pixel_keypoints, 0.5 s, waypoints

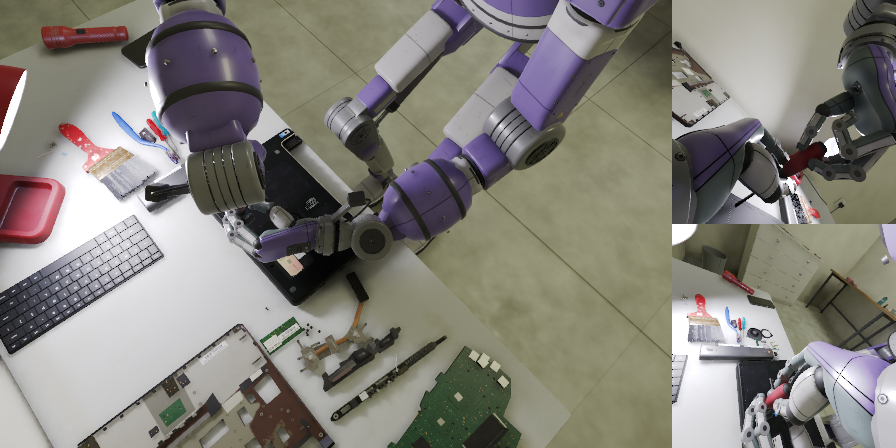R -148 -46 723, -9 48 87, -2 -87 48, 11, tips 15 35 123, 26 63 125, 4 60 124, -10 41 58. L -162 -25 766, -80 -56 24, 60 -67 45, 10, tips 15 -30 124, 21 -55 126, 4 -54 125, -10 -34 99. Base. Camera 788, 8 -45 -89

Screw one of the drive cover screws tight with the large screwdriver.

R392381506399464508402448501t505531484i495479491m501485493r500502498 L457538500404468498394483501t500501500i500501500m500500500r500499499 B500500500
